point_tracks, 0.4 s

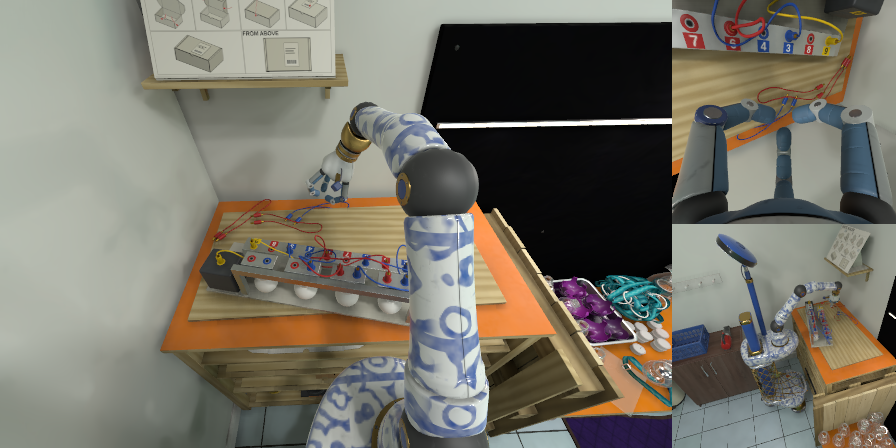R -41 -83 770, -43 60 67, -73 -67 12, 22, tips 0 -19 133, 16 9 133, -16 9 133. Base. Head -3 46. Camera 1597, 0 -70 -72
0: (339.4, 162.8, 0.689)
1: (326.1, 198.9, 0.767)
2: (315.6, 189.3, 0.772)
3: (0.000, -0.019, 0.133)
4: (0.016, 0.009, 0.133)
5: (-0.016, 0.009, 0.133)
base: (0.000, 0.000, 0.000)
head: (-0.052, 0.800)

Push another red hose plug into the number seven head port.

0: (327.0, 176.4, 0.786)
1: (310.4, 204.0, 0.864)
2: (306.8, 193.1, 0.879)
head: (-0.052, 0.801)
